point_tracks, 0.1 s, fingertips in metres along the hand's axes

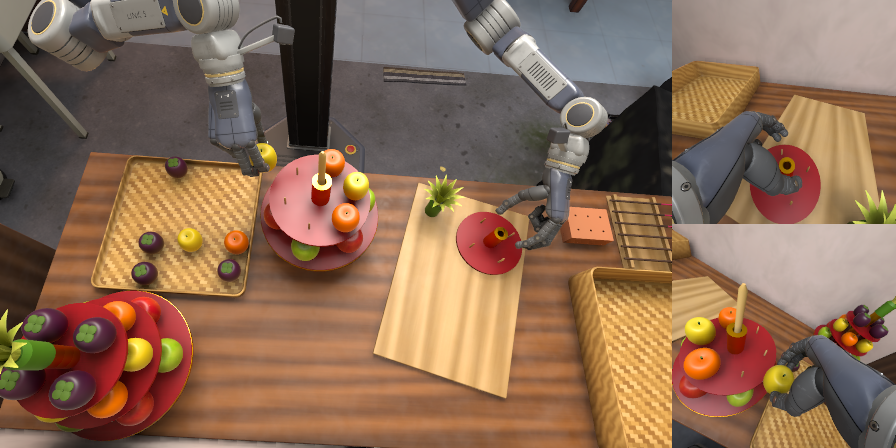R -134 -125 664, 15 37 92, 0 93 -37, 37, tips 15 20 124, 23 72 125, 6 72 125, -10 42 56, -22 41 51. L 367 5 768, -62 50 61, -38 -87 33, 65, tips 15 -7 125, 24 -86 125, 7 -86 126, -10 -40 66, -22 -39 60. Base. Camera 809, 6 -37 -93
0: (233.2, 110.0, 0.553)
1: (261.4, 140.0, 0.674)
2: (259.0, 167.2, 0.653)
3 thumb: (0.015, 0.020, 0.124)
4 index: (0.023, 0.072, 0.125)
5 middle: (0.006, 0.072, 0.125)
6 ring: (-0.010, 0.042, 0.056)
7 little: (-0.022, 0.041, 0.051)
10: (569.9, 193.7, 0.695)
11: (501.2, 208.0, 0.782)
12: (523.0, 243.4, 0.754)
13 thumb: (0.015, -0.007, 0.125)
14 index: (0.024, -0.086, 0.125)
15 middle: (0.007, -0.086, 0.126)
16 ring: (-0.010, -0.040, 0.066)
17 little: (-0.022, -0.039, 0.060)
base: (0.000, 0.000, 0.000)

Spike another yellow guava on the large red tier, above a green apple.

0: (263.1, 105.9, 0.548)
1: (286.3, 140.7, 0.666)
2: (284.3, 160.9, 0.650)
3 thumb: (0.016, 0.044, 0.118)
4 index: (0.022, 0.059, 0.122)
5 middle: (0.006, 0.061, 0.122)
6 ring: (-0.011, 0.043, 0.056)
7 little: (-0.021, 0.041, 0.051)
10: (570.3, 193.6, 0.695)
11: (501.4, 207.8, 0.782)
12: (523.3, 243.5, 0.754)
14 index: (0.024, -0.087, 0.125)
15 middle: (0.007, -0.087, 0.126)
17 little: (-0.021, -0.039, 0.060)
